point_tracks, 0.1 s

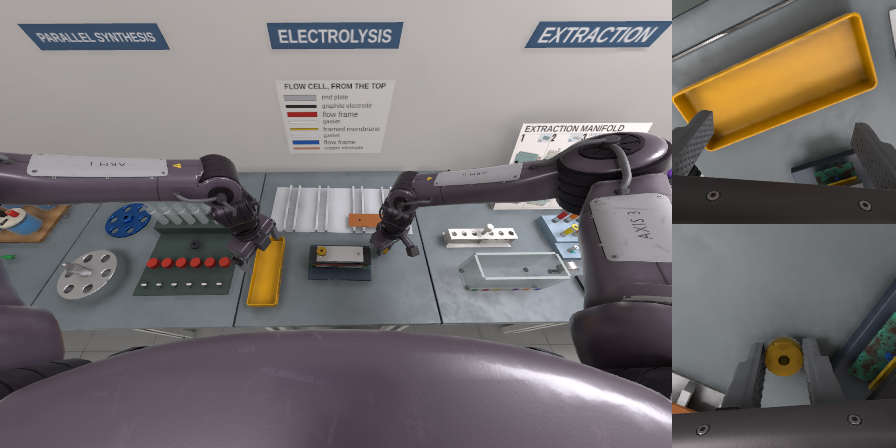R 159 83 741, 0 54 84, -84 46 -29, 29. L -208 81 634, 0 54 84, 47 -74 48, 110. Base. Head 0 57. Camera 1547, 0 -54 -84
0: (390.5, 229.7, 0.639)
1: (388.6, 244.6, 0.748)
2: (377.2, 251.9, 0.734)
10: (247.5, 229.8, 0.533)
11: (275.1, 234.0, 0.665)
12: (246.3, 271.1, 0.602)
base: (0.000, 0.000, 0.000)
head: (0.001, 0.999)

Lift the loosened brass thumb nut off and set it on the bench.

0: (389.8, 230.9, 0.646)
1: (384.7, 247.6, 0.750)
2: (380.1, 250.6, 0.745)
10: (247.4, 229.8, 0.532)
11: (274.9, 234.0, 0.665)
12: (246.2, 271.1, 0.602)
head: (0.002, 0.997)
